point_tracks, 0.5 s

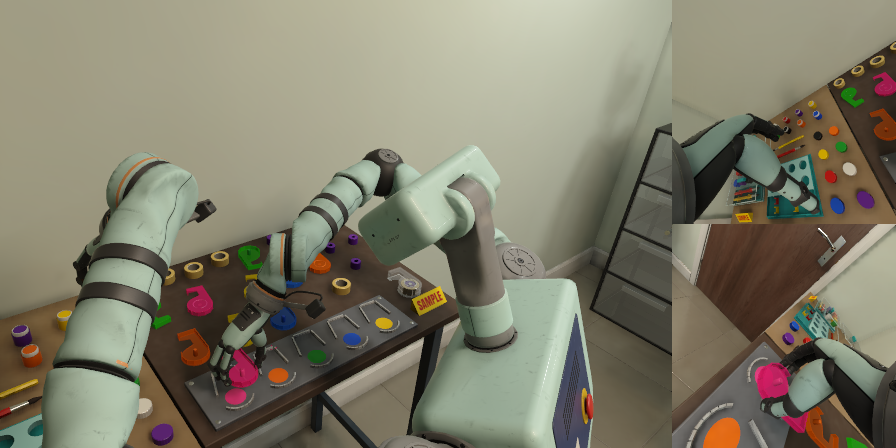R -152 238 865, -5 87 49, -78 27 -56, 44, tips 12 11 105, 17 68 106, 3 67 105. L -281 91 693, -6 87 49, 88 27 -38, 81, tips 13 10 103, 18 -89 104, 3 -90 105. Base. Camera 689, 6 -87 -49
0: (238.9, 311.1, 0.806)
1: (258.6, 361.3, 0.883)
2: (223.8, 378.1, 0.847)
3: (0.012, 0.011, 0.105)
4: (0.017, 0.068, 0.106)
5: (0.003, 0.067, 0.105)
10: (104.5, 211.7, 0.635)
11: (147.7, 305.8, 0.674)
12: (91.3, 280.8, 0.712)
13: (0.013, 0.010, 0.103)
14: (0.018, -0.089, 0.104)
15: (0.003, -0.090, 0.105)
base: (0.000, 0.000, 0.000)

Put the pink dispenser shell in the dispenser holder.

0: (231.4, 326.8, 0.798)
1: (247.4, 378.2, 0.870)
2: (220.1, 391.4, 0.843)
3: (0.013, 0.028, 0.102)
4: (0.017, 0.057, 0.104)
5: (0.003, 0.061, 0.104)
10: (104.9, 211.5, 0.635)
11: (147.8, 305.7, 0.674)
12: (91.5, 280.7, 0.713)
base: (0.000, 0.000, 0.001)
